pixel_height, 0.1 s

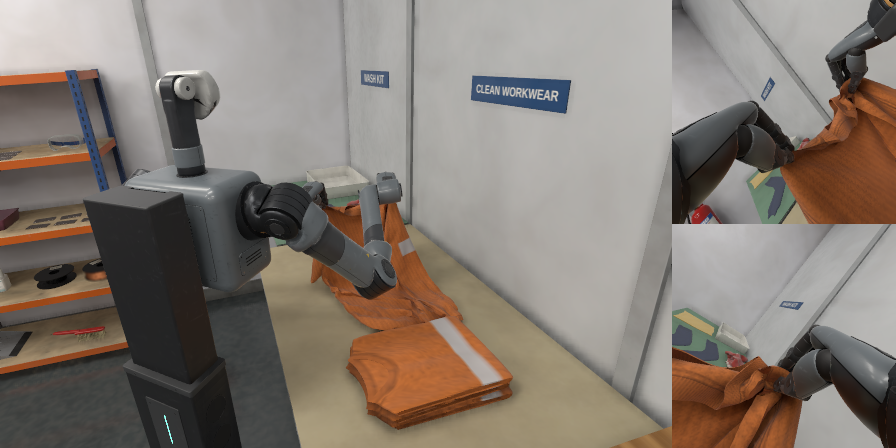R 141 473 1425, 5 74 67, 5 -67 74, 2, tips 15 33 125, 24 50 125, 6 52 126, -13 48 121. L -72 479 1367, 28 75 61, -30 67 -68, 0, tips 17 -39 124, 24 -50 125, 6 -48 125, -13 -47 121. Base. Camera 791, -2 38 92, 100 6 0

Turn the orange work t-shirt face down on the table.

R387193318500504499498t504523492i499487495m500491496r500499499 L327203312500504500500t502480492i499513495m500507496r500499500 B500500514
